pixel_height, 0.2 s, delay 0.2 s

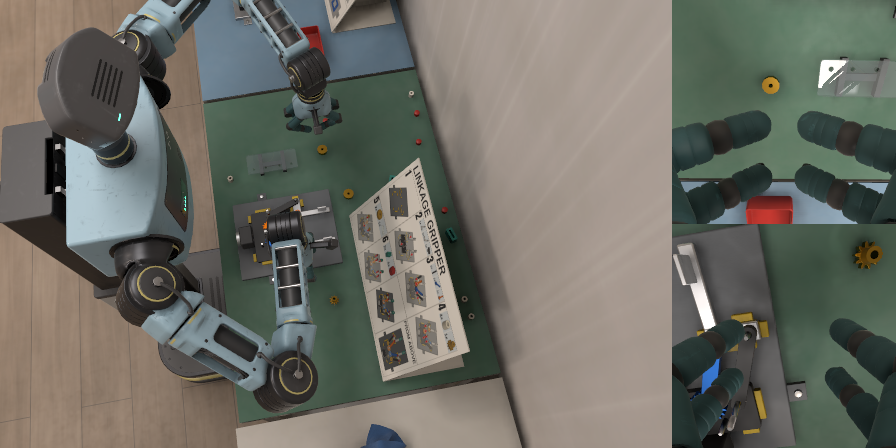R -93 1292 412, 10 99 -1, 4 -1 -100, 52, tips 19 -32 131, 19 36 131, -19 37 131, -19 -37 131. L -72 1184 719, -1 100 2, -98 0 -18, 13, tips 19 15 109, 19 -15 109, -19 -15 109, -19 14 109. Base. Camera 1371, -1 93 37, 100 2 0

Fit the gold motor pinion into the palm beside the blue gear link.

R314270079503465484474t500513500i500486500m500482500r500518500 L313124187500500500499t500500500m500500500r500500500 B500500500
